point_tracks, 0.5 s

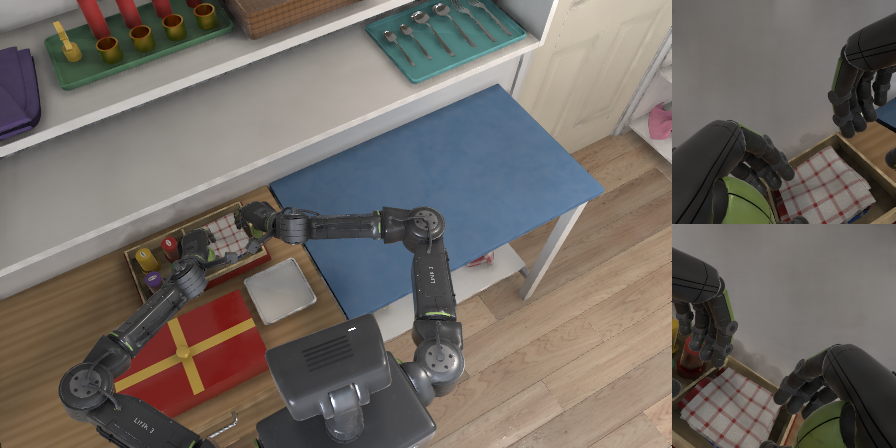R -233 21 1439, -33 44 83, -60 -78 17, 33, tips 15 23 124, 21 71 125, 4 70 125, -12 71 121, -27 73 109. L -315 65 1419, 16 20 97, 36 90 -25, 32, tips 15 -23 124, 21 -71 125, 4 -71 126, -12 -71 121, -28 -73 109. Base. Camera 2206, -4 -54 -84
0: (255.5, 209.7, 1.339)
1: (251.4, 238.9, 1.435)
2: (239.8, 223.2, 1.444)
3: (0.015, 0.023, 0.124)
4: (0.021, 0.071, 0.125)
5: (0.004, 0.070, 0.125)
6: (-0.012, 0.071, 0.121)
7: (-0.027, 0.073, 0.109)
10: (193.2, 240.1, 1.303)
11: (215.3, 257.4, 1.412)
12: (209.1, 238.9, 1.425)
13: (0.015, -0.023, 0.124)
14: (0.021, -0.071, 0.125)
15: (0.004, -0.071, 0.126)
16: (-0.012, -0.071, 0.121)
17: (-0.028, -0.073, 0.109)
base: (0.000, 0.000, 0.000)

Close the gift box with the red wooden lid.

0: (270.9, 210.8, 1.347)
1: (274.4, 247.7, 1.442)
2: (246.0, 214.6, 1.455)
3: (0.015, -0.011, 0.124)
4: (0.021, 0.103, 0.125)
5: (0.004, 0.106, 0.126)
6: (-0.013, 0.104, 0.122)
7: (-0.028, 0.104, 0.102)
10: (187.1, 256.3, 1.279)
11: (210.2, 282.2, 1.382)
12: (200.5, 249.4, 1.407)
13: (0.015, -0.004, 0.124)
14: (0.021, -0.090, 0.125)
15: (0.004, -0.090, 0.126)
16: (-0.012, -0.090, 0.122)
17: (-0.028, -0.092, 0.108)
